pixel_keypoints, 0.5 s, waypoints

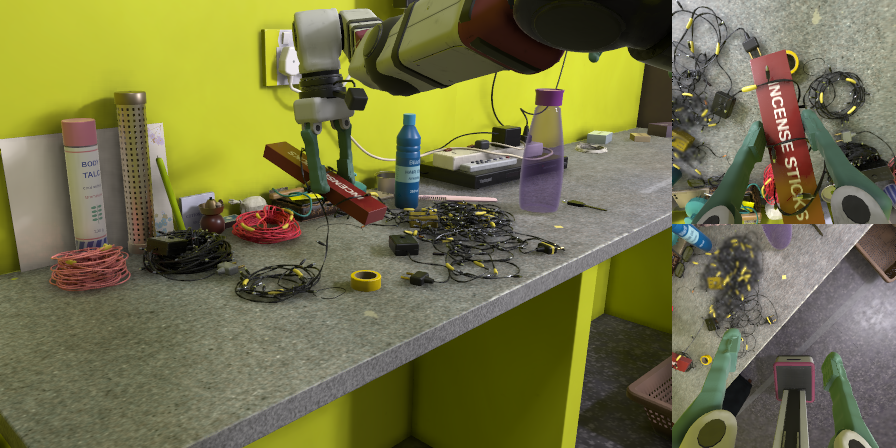R 449 -245 971, -11 86 49, 93 27 -26, 100. L -5 -67 963, 11 97 20, -65 23 -73, 43. Camera 355, 0 -96 -29

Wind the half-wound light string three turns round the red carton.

R824138500 L475279491498401508514380503
